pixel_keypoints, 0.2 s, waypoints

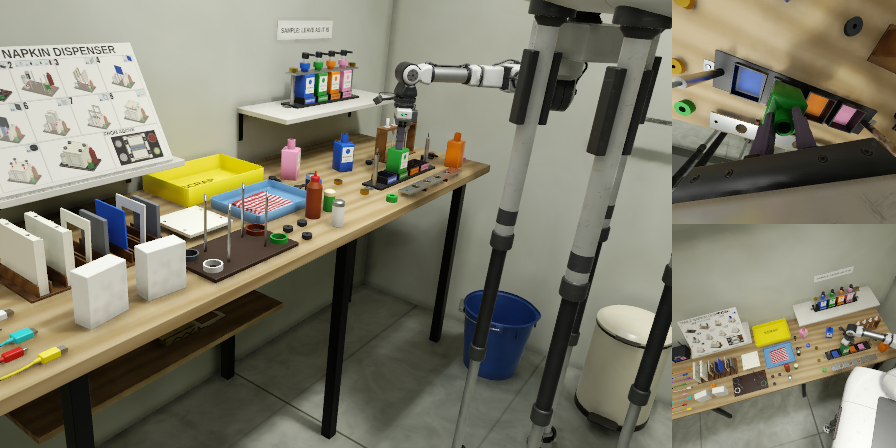R 202 -255 1910, -8 92 38, 5 -37 93, 24. Base. Camera 581, 8 -92 -38

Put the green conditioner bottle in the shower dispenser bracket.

R567323500563382496562376502 B500500500
